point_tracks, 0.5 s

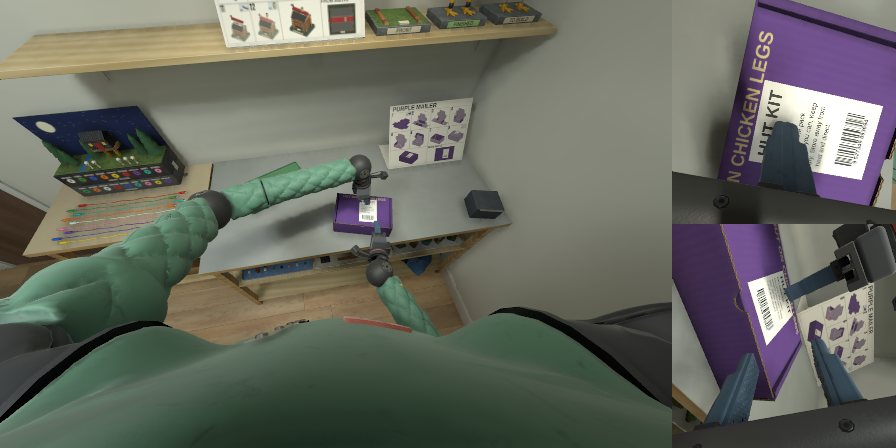R 155 21 878, 7 -66 75, 2 -75 -67, 49. L 136 -97 973, 26 51 82, -9 86 -50, 0. Base. Camera 887, 0 -51 -86
0: (376.6, 251.5, 0.788)
1: (373.4, 234.6, 0.901)
2: (375.9, 221.8, 0.855)
10: (362.0, 182.5, 0.875)
11: (366.3, 202.5, 0.968)
12: (366.4, 198.8, 0.978)
base: (0.000, 0.000, 0.000)

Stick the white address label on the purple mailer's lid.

0: (404.0, 259.3, 0.725)
1: (396.1, 245.4, 0.848)
2: (400.7, 227.0, 0.800)
10: (362.2, 190.4, 0.869)
11: (366.5, 209.8, 0.962)
12: (366.6, 206.0, 0.972)
